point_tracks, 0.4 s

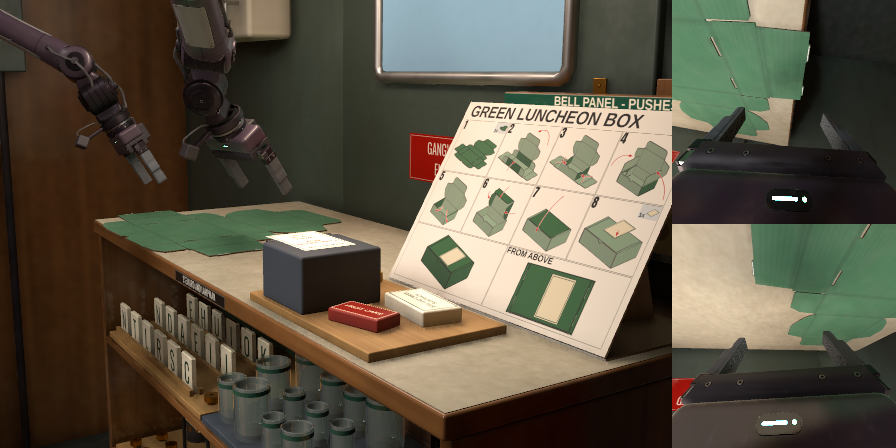R -133 -74 1496, 41 72 56, -72 -13 69, 110. L -402 -102 1816, 49 82 28, -46 -3 89, 110. Base. Camera 1161, 0 -98 -18
0: (229.7, 130.1, 1.429)
1: (285.7, 185.8, 1.452)
2: (238.5, 178.9, 1.541)
10: (120.6, 129.7, 1.783)
11: (144.2, 177.1, 1.874)
12: (159.6, 175.8, 1.759)
base: (0.000, 0.000, 0.000)

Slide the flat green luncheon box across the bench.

0: (229.6, 129.8, 1.429)
1: (285.6, 185.4, 1.452)
2: (238.5, 178.6, 1.541)
10: (133.6, 124.2, 1.778)
11: (160.4, 168.0, 1.876)
12: (173.3, 170.6, 1.758)
